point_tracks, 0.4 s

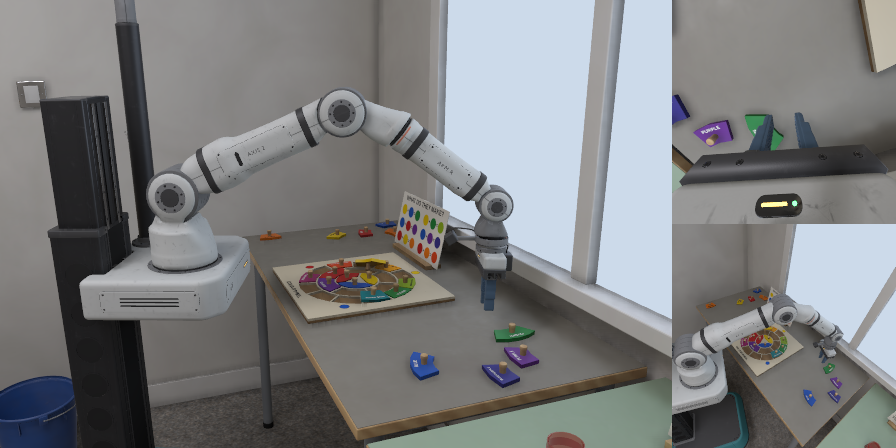R 335 172 1298, 0 97 26, 7 -26 96, 30. Base. Camera 575, -2 -96 -26
0: (489.8, 248.9, 1.267)
1: (488.4, 305.0, 1.274)
2: (484.2, 296.1, 1.322)
base: (0.000, 0.000, 0.000)

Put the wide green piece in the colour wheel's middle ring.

0: (513.2, 256.0, 1.230)
1: (511.5, 313.8, 1.237)
2: (507.8, 304.4, 1.285)
